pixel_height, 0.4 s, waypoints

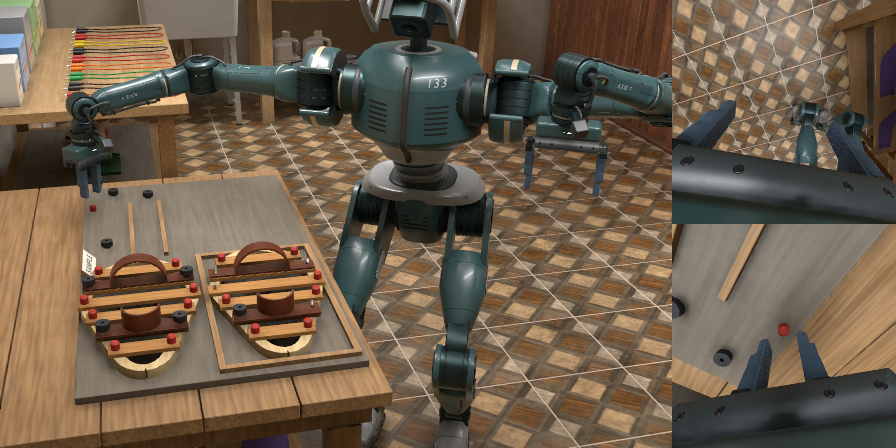R -590 786 1960, -1 100 0, -46 -1 -89, 32. L 415 581 1483, 0 100 0, -96 0 28, 110. Base. Camera 855, 0 41 91, 100 0 0

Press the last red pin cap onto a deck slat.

R090193058 L561184274 B500500500
